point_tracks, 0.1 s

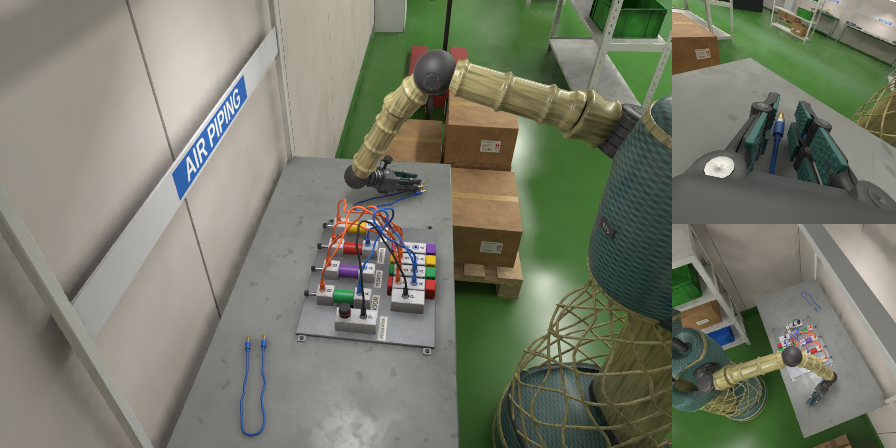R 276 -150 1800, 89 5 45, 33 59 -73, 23. Base. Camera 1078, -4 -77 -64
0: (383.3, 178.3, 1.747)
1: (409.0, 178.2, 1.816)
2: (414.3, 184.5, 1.785)
base: (0.000, 0.000, 0.000)

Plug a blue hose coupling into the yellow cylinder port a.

0: (383.6, 180.1, 1.752)
1: (409.2, 179.9, 1.821)
2: (414.4, 186.3, 1.790)
